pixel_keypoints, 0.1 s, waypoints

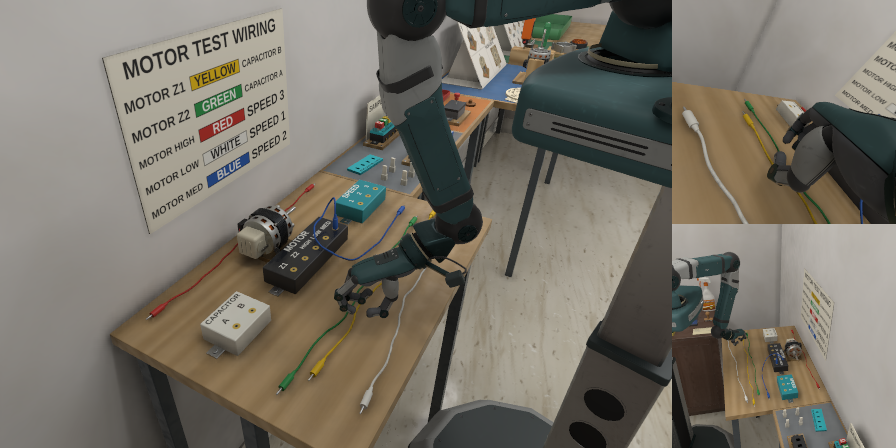R 41 161 835, -26 88 40, -96 -21 -17, 8, tips 18 30 106, 18 64 108, 6 44 74. Camera 1492, 0 -83 -56

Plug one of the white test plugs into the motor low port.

R540576477536678452516673457t500500500i500500500m500500500
